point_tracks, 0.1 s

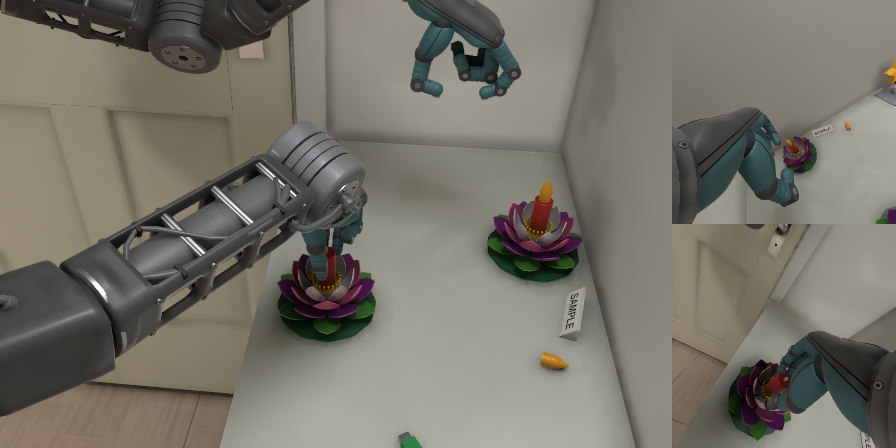R -12 39 826, 0 77 63, 22 -62 75, 29, tips 15 24 124, 24 69 125, 6 69 125, -10 40 66. L 143 -144 800, -1 80 60, -99 -7 8, 25, tips 16 -19 107, 16 -75 107, 6 -43 74, -10 -40 66. Base. Camera 647, 0 -77 -64
0: (323.9, 173.1, 0.750)
1: (319.9, 269.3, 0.807)
2: (329.6, 242.2, 0.845)
3: (0.015, 0.024, 0.124)
4: (0.024, 0.069, 0.125)
5: (0.006, 0.069, 0.125)
6: (-0.010, 0.040, 0.066)
10: (471.4, -4.9, 0.728)
11: (439.1, 97.7, 0.802)
12: (478.2, 99.7, 0.798)
13: (0.016, -0.019, 0.107)
14: (0.016, -0.075, 0.107)
15: (0.006, -0.043, 0.074)
16: (-0.010, -0.040, 0.066)
base: (0.000, 0.000, 0.000)

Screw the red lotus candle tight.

0: (323.8, 174.3, 0.750)
1: (326.2, 268.6, 0.810)
2: (323.7, 243.9, 0.844)
3: (0.016, 0.026, 0.124)
4: (0.024, 0.068, 0.125)
5: (0.006, 0.068, 0.125)
10: (471.5, -5.3, 0.729)
11: (439.2, 97.4, 0.802)
12: (478.4, 99.3, 0.799)
13: (0.016, -0.020, 0.107)
15: (0.006, -0.044, 0.074)
16: (-0.010, -0.040, 0.065)
